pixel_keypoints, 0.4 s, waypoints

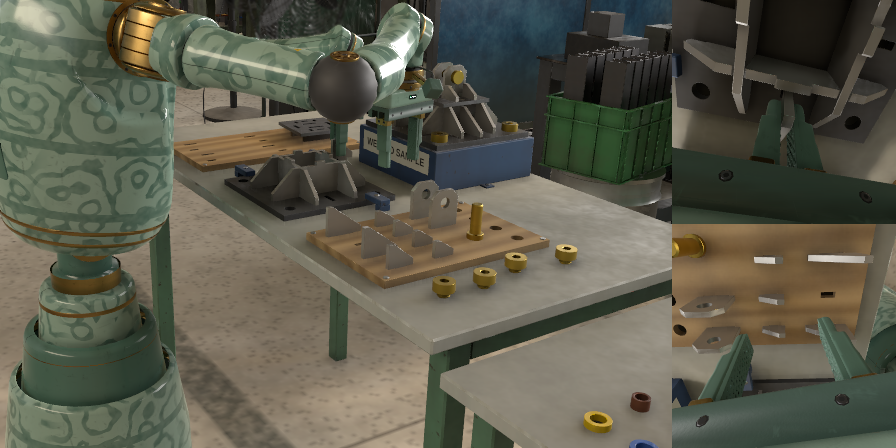R 107 -116 1438, -2 93 36, -72 23 -65, 61. L 5 -156 1765, -2 94 34, -54 -30 79, 8. Base. Camera 1376, 2 -94 -35

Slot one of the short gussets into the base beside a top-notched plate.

R565294500 L503326506499407504504411508 B500500500
